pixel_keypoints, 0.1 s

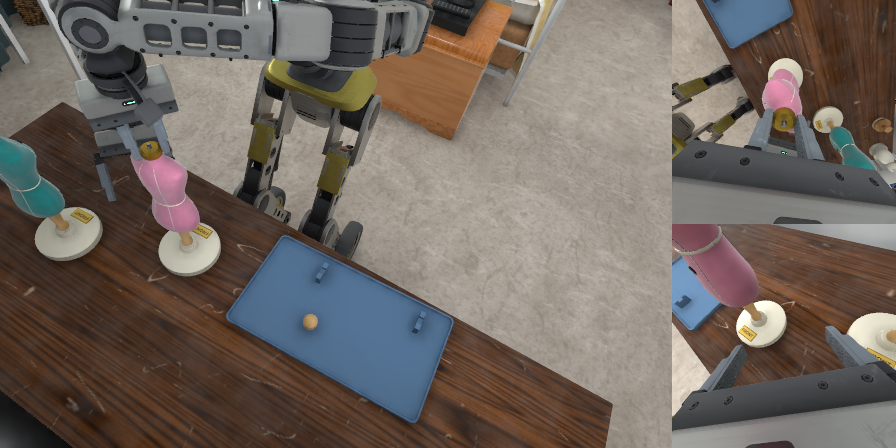R -388 -71 838, 20 97 15, -94 23 -24, 110. L -284 -117 635, -8 54 84, -90 33 -30, 30. Base. Camera 794, 8 -54 -84

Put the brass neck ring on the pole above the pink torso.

R292357500 L288291505308389511321384497 B500500500
